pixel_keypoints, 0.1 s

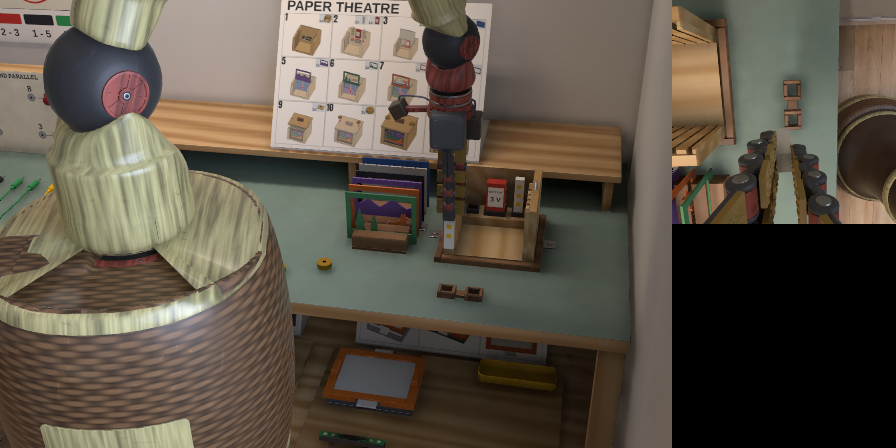R 182 -28 1449, 6 85 53, -24 52 -82, 11. Base. Camera 1708, -5 -85 -52

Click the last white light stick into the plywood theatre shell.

R619323511619420507618428513 B500500500
